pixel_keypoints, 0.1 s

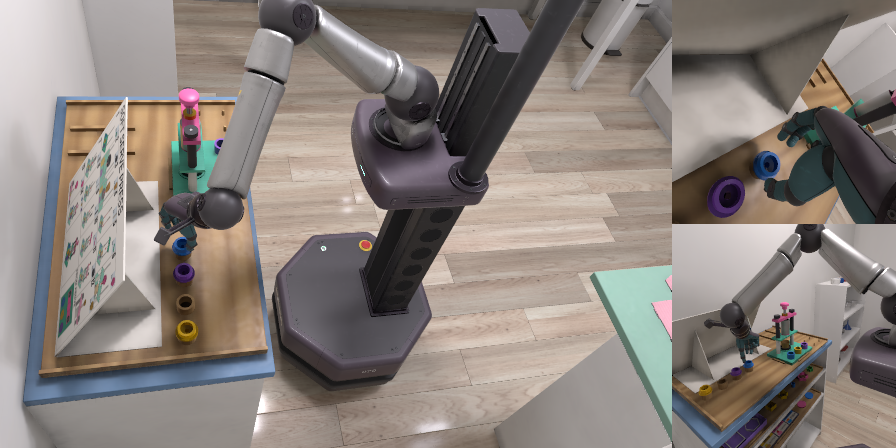R -323 23 1208, -18 58 79, -65 -67 35, 51, tips 15 14 124, 24 80 125, 6 80 125, -10 40 66, -22 39 59. Base. Camera 1116, 17 -58 -79

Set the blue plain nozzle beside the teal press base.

R343463502354532502337501501t500500500i500500500m500500501r500500500l500500500
